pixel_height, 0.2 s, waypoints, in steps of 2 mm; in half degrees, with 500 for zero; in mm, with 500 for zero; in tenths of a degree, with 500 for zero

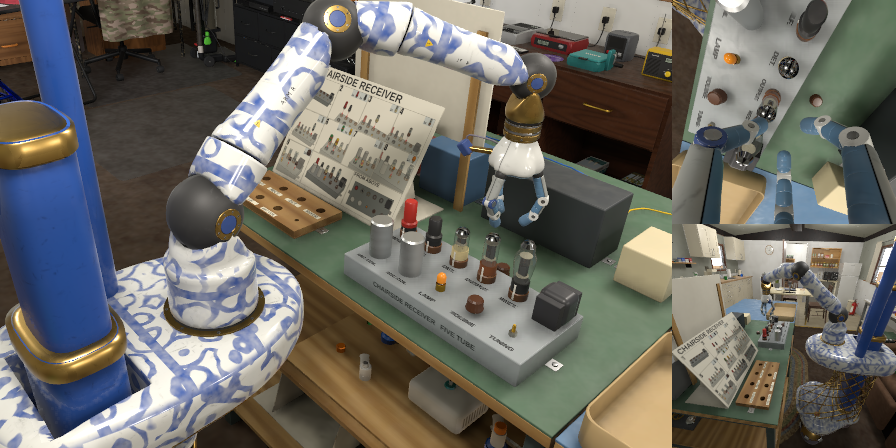R 320 550 986, 0 100 -1, 78 1 63, 43, tips 0 -29 147, 25 15 146, -26 15 146. Base. Camera 1528, 1 51 86, 100 -3 0

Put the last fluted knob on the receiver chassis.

R509209489500518500499t500500500i500500500m501500500 B500500500
